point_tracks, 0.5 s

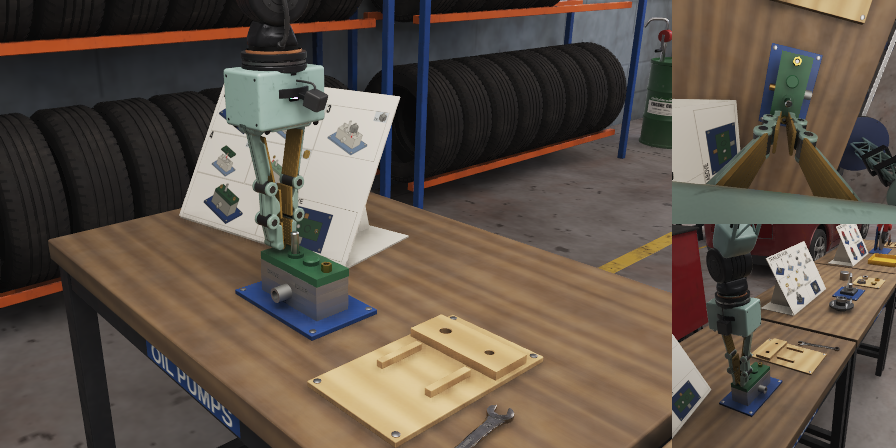R -83 10 1036, 1 94 34, -72 24 -66, 12. Base. Camera 467, -1 -94 -34
0: (276.4, 151.2, 0.995)
1: (287.5, 227.2, 1.046)
2: (271.1, 232.5, 1.025)
base: (0.000, 0.000, 0.000)

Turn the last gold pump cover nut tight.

0: (276.6, 151.3, 0.994)
1: (286.1, 229.8, 1.036)
2: (272.5, 229.9, 1.035)
